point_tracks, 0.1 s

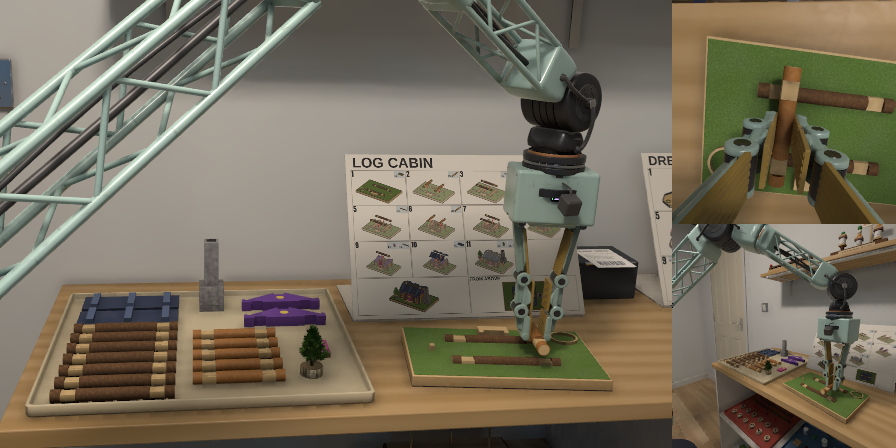R 303 150 1313, -5 97 24, -100 -5 -1, 17. Base. Camera 1355, 3 -97 -25
0: (543.0, 245.9, 1.284)
1: (546.3, 322.6, 1.314)
2: (522.1, 321.4, 1.313)
base: (0.000, 0.000, 0.000)

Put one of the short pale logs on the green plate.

0: (543.0, 250.1, 1.290)
1: (545.9, 325.6, 1.321)
2: (525.8, 325.1, 1.321)
